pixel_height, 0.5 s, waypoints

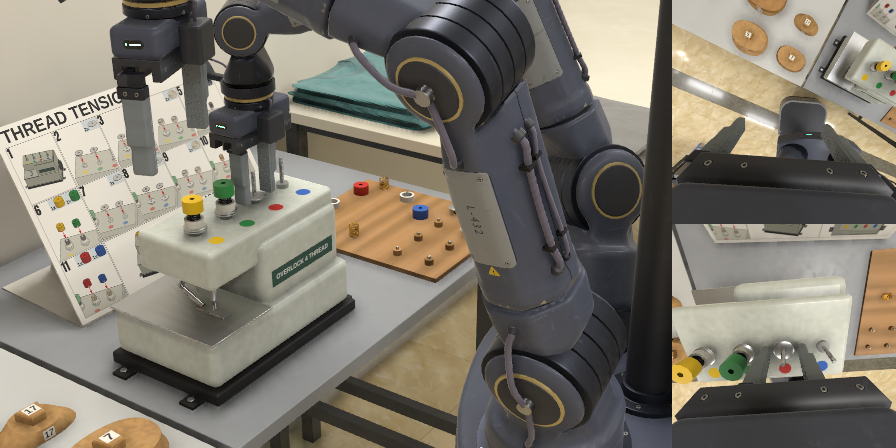R -127 599 1360, 0 100 0, 59 0 81, 40. L -166 378 982, 0 100 0, 28 0 96, 110. Base. Camera 808, -1 43 90, 100 3 0

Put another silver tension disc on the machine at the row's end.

R255155254500501500500 L172136430 B500500500
